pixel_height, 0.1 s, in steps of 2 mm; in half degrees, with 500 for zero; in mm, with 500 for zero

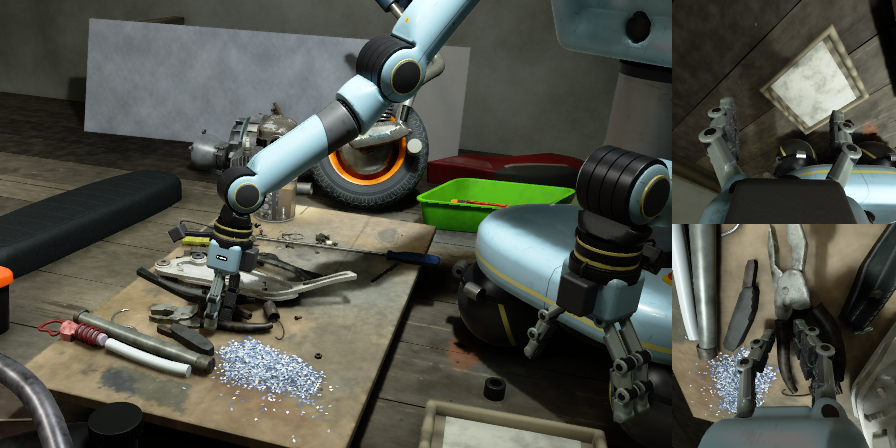R -173 583 997, -18 97 -15, 16 18 97, 26. L 289 422 623, 0 100 0, -55 0 83, 104. Camera 698, 2 37 93, 100 -6 0

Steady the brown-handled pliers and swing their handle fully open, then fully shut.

R214321056500500500474 L577383138
